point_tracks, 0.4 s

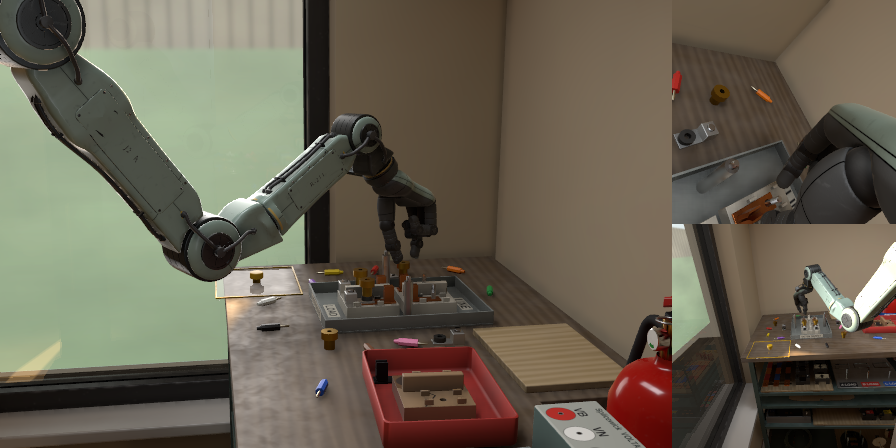R 133 51 1546, 8 99 13, 74 -15 65, 14, tips 20 33 149, 21 79 150, 8 52 90, -13 49 79. Base. Camera 500, 0 -97 -22
0: (400.7, 187.0, 1.530)
1: (399.2, 251.8, 1.534)
2: (411.5, 248.6, 1.557)
3: (0.020, 0.033, 0.149)
4: (0.021, 0.079, 0.150)
5: (0.008, 0.052, 0.090)
6: (-0.013, 0.049, 0.079)
base: (0.000, 0.000, 0.000)

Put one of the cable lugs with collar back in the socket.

0: (390.3, 180.3, 1.587)
1: (397.7, 242.5, 1.584)
2: (402.3, 239.3, 1.616)
4: (0.021, 0.078, 0.150)
6: (-0.014, 0.049, 0.079)
